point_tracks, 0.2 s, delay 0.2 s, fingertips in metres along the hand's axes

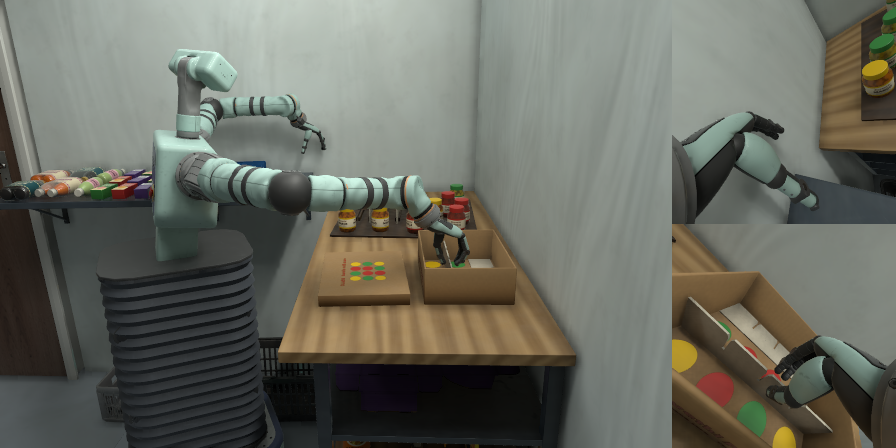R 273 86 1268, 7 94 33, 99 -3 -12, 18, tips 13 24 104, 18 54 106, 4 54 105. L -86 -287 2042, 5 95 31, -77 23 -59, 81, tips 13 10 103, 18 -89 104, 3 -90 105. Base. Camera 546, -4 -95 -31
0: (449.0, 211.5, 1.229)
1: (441.1, 259.2, 1.271)
2: (457.2, 258.8, 1.266)
3 thumb: (0.013, 0.024, 0.104)
4 index: (0.018, 0.054, 0.106)
5 middle: (0.004, 0.054, 0.105)
10: (310.9, 117.0, 2.004)
11: (302.2, 150.4, 2.012)
12: (323.0, 146.6, 2.071)
13 thumb: (0.013, 0.010, 0.103)
14 index: (0.018, -0.089, 0.104)
15 middle: (0.003, -0.090, 0.105)
base: (0.000, 0.000, 0.000)

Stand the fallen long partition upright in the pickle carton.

0: (449.8, 190.7, 1.214)
1: (440.9, 239.7, 1.256)
2: (458.8, 239.1, 1.251)
3 thumb: (0.013, 0.022, 0.104)
4 index: (0.018, 0.056, 0.106)
5 middle: (0.004, 0.056, 0.105)
10: (310.8, 117.0, 2.005)
11: (302.1, 150.4, 2.012)
12: (323.0, 146.6, 2.071)
